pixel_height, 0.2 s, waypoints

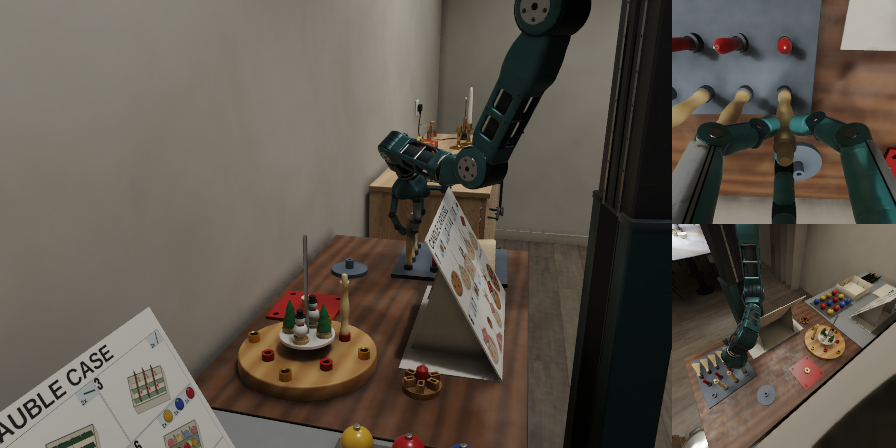R 191 490 1529, 0 100 0, -70 0 -71, 10, tips 0 -13 151, 12 7 151, -12 7 152. Base. Camera 612, 0 29 96, 100 1 0

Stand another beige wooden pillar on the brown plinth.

R408229123500500499490t500506498i493496497m508495496 B500500500
